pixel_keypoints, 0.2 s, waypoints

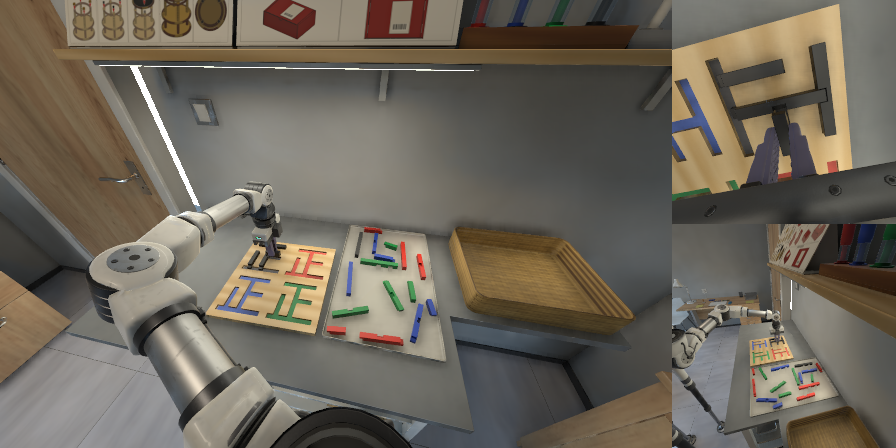R -219 91 771, 0 78 62, 18 -61 77, 13. Base. Head 3 38. Camera 600, 0 -79 -62

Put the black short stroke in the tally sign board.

R428498504435542509437536496 B500500500
